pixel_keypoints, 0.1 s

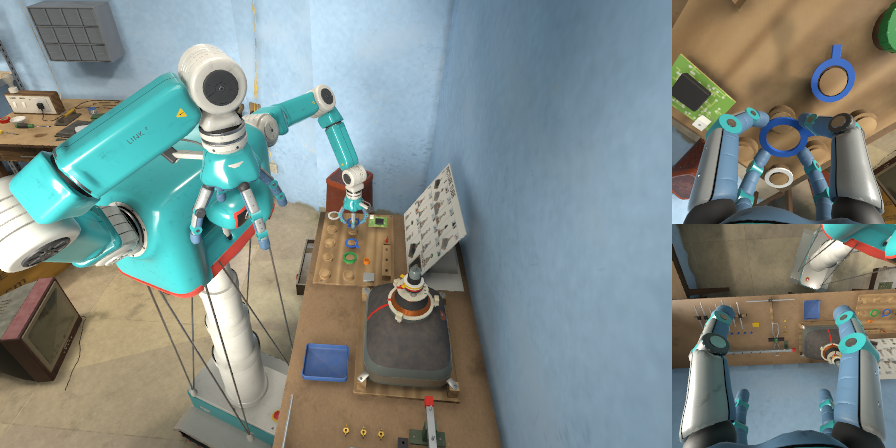R -146 -10 628, 2 77 64, 80 -39 46, 126, tips 0 -73 123, 72 0 123, 0 72 123, -72 0 123. L 68 -11 1622, 1 78 63, -4 63 -78, 48, tips 0 30 123, 30 0 123, 0 -31 123, -31 0 123. Base. Camera 1806, -1 -77 -63

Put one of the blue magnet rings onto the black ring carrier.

R391385500 L519449467517494471519481465t500495499i491500498m500509498r508500498 B500500500
